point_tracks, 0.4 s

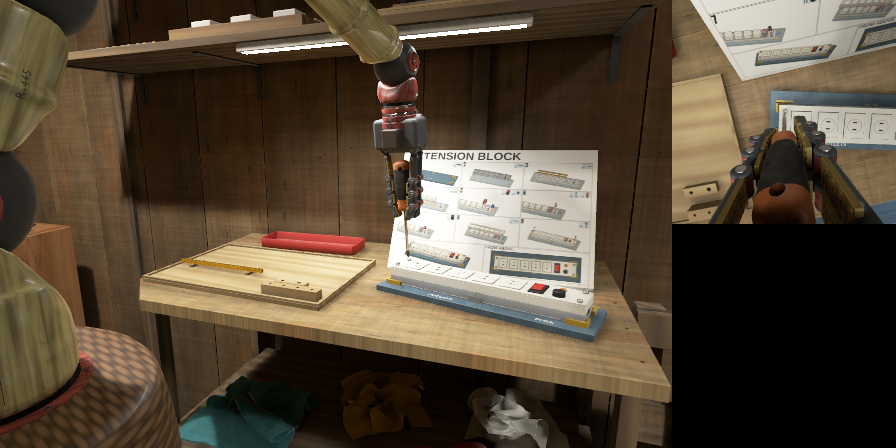R 138 -31 919, 10 95 29, 83 8 -55, 27. Base. Camera 1130, -2 -98 -21
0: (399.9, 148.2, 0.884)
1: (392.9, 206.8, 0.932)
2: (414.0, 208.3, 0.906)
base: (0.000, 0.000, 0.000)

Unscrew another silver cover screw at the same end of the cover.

0: (401.3, 151.6, 0.887)
1: (399.5, 210.6, 0.925)
2: (409.2, 210.8, 0.918)
